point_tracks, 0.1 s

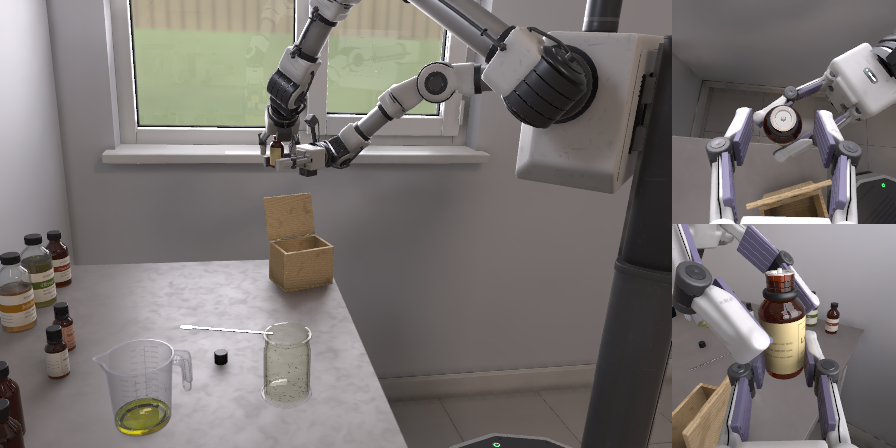R -145 -147 1404, -70 20 -68, -71 -25 66, 31. L -138 -181 1394, -18 45 87, 97 -4 23, 56. Camera 1311, 4 -95 -31
0: (310.9, 155.5, 1.486)
1: (281.0, 163.5, 1.387)
2: (267.5, 159.7, 1.421)
10: (282.0, 115.8, 1.289)
11: (292.6, 146.5, 1.403)
12: (260.6, 146.9, 1.386)

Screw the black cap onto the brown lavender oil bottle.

0: (311.0, 155.4, 1.486)
1: (277.0, 162.3, 1.397)
2: (271.6, 160.7, 1.410)
10: (282.7, 109.4, 1.267)
11: (293.5, 141.0, 1.380)
12: (261.1, 141.7, 1.363)
